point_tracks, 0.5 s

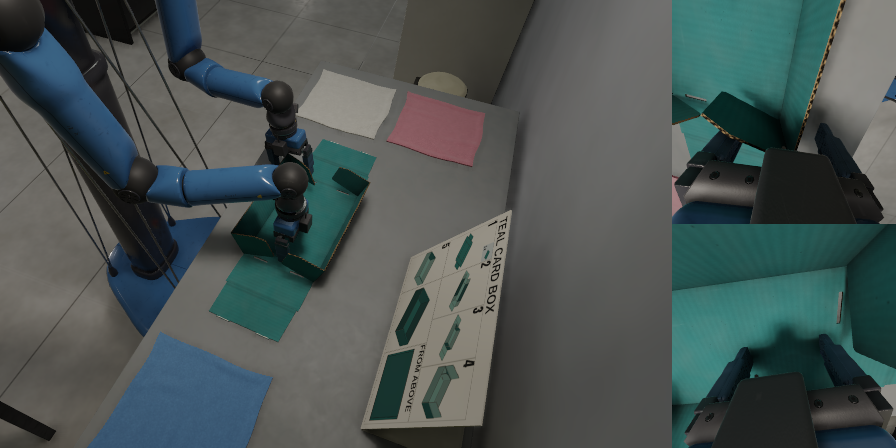R -107 44 1107, -6 60 80, -34 74 -58, 93. L -119 -155 1231, 8 64 76, -92 -25 31, 94. Base. Camera 934, 6 -60 -80
0: (290.2, 210.8, 1.011)
1: (300.1, 223.9, 1.139)
2: (282.0, 259.4, 1.074)
10: (284.0, 131.2, 1.139)
11: (273.2, 161.9, 1.248)
12: (310.2, 170.6, 1.213)
base: (0.000, 0.000, 0.000)

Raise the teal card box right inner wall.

0: (290.0, 215.1, 1.023)
1: (299.5, 227.5, 1.152)
2: (281.6, 262.8, 1.086)
10: (300.6, 119.3, 1.160)
11: (287.3, 151.3, 1.266)
12: (325.9, 156.4, 1.242)
